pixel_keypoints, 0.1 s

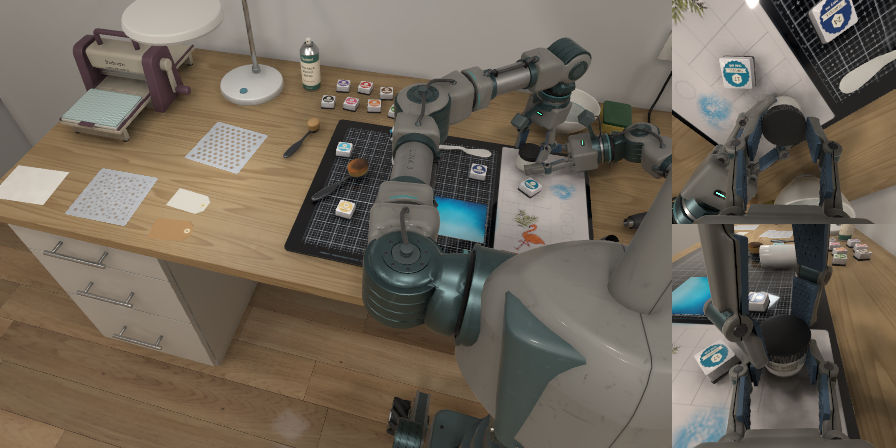R 447 -146 1100, -91 12 40, 17 -77 62, 45. L 440 -169 1071, 2 64 77, -56 -63 54, 50. Base. Camera 788, -2 -64 -77

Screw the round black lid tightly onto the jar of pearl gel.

R748390500692416504690393496 L711321502680373504708402499 B500500500
